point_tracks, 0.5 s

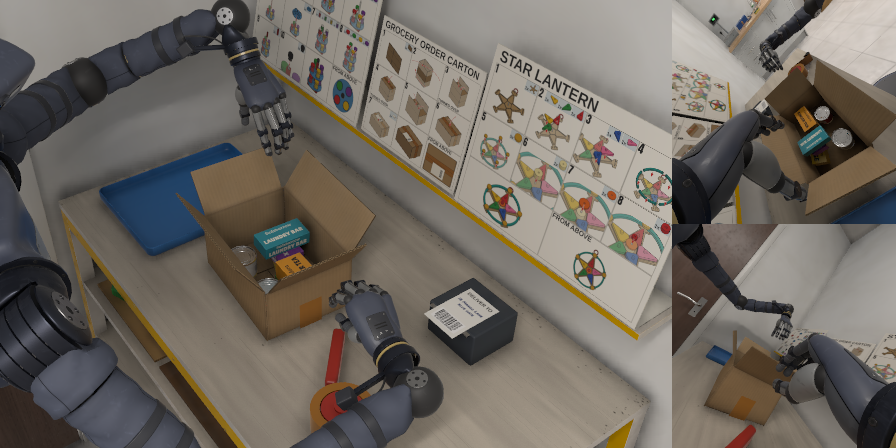R 6 141 1409, -39 -2 92, -22 -97 -12, 11, tips 15 34 124, 21 60 126, 4 60 125, -13 60 122, -28 62 110. L -147 -169 1639, 4 76 65, -50 -55 67, 96, tips 15 11 123, 21 -101 126, 4 -106 125, -13 -105 121, -27 -101 104. Base. Camera 1993, 0 -78 -62
0: (370.2, 318.6, 1.298)
1: (340.8, 318.4, 1.411)
2: (336.6, 300.4, 1.407)
3: (0.015, 0.034, 0.124)
4: (0.021, 0.060, 0.126)
5: (0.004, 0.060, 0.125)
6: (-0.013, 0.060, 0.122)
7: (-0.028, 0.062, 0.110)
10: (250.9, 78.6, 1.560)
11: (244.1, 119.1, 1.677)
12: (271.2, 148.6, 1.600)
13: (0.015, 0.011, 0.123)
14: (0.021, -0.101, 0.126)
15: (0.004, -0.106, 0.125)
16: (-0.013, -0.105, 0.121)
17: (-0.027, -0.101, 0.104)
base: (0.000, 0.000, 0.000)

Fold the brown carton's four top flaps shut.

0: (346.0, 307.7, 1.360)
1: (316.1, 305.1, 1.470)
2: (311.3, 288.2, 1.464)
3: (0.016, 0.034, 0.124)
10: (249.9, 112.5, 1.657)
11: (240.8, 150.3, 1.770)
12: (266.9, 178.7, 1.693)
13: (0.015, 0.012, 0.123)
14: (0.021, -0.106, 0.124)
15: (0.004, -0.107, 0.125)
16: (-0.013, -0.107, 0.121)
17: (-0.028, -0.105, 0.102)
